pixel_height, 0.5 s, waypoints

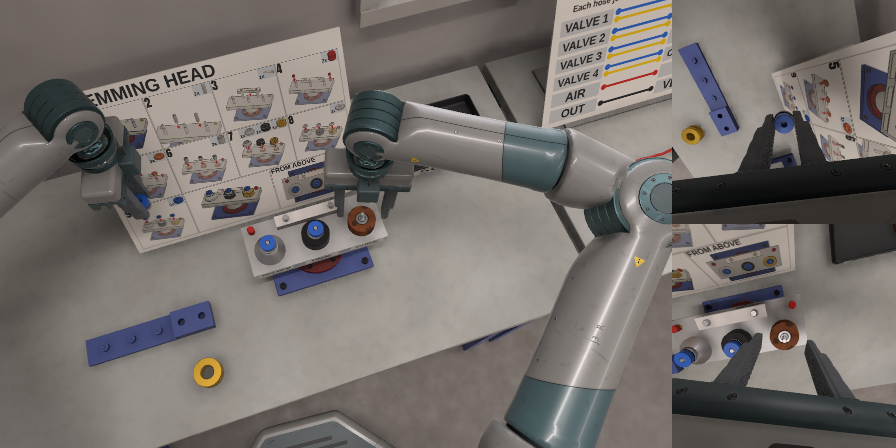R 51 791 352, 0 100 0, 100 0 -3, 66. L -332 775 356, 0 100 0, -12 0 99, 28. Base. Camera 959, 0 93 38, 100 0 0

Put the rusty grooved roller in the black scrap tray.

R361219116501500500500 L140202185500500500494 B500500500
